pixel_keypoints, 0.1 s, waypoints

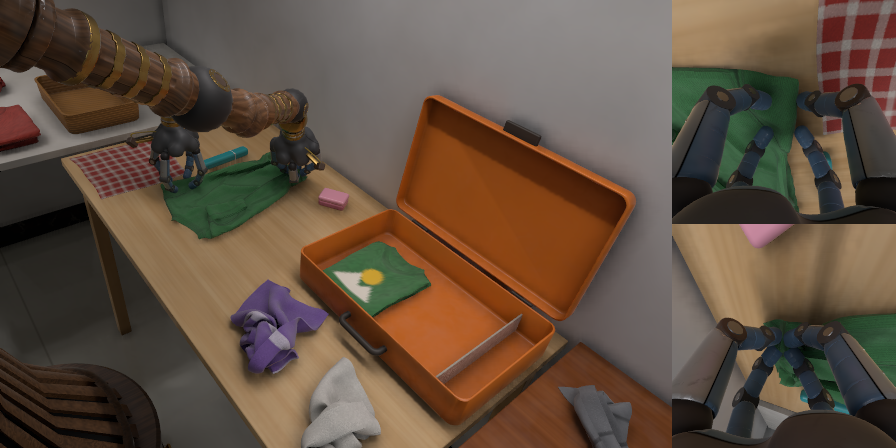R -114 -151 1513, -2 49 87, -100 -8 2, 11, tips 0 -16 175, 12 0 173, -2 15 174, -13 -2 173. L -436 -121 1455, -8 79 61, -96 -22 16, 50, tips 0 35 179, 34 0 178, 0 -35 178, -35 0 179. Base. Camera 850, 8 -79 -61

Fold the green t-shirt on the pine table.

R458383500463422500457421500t500515491i481500487m502479487r520502486 L340379501332430502357439501t500499500i500500500m500499500r501500500 B500500500
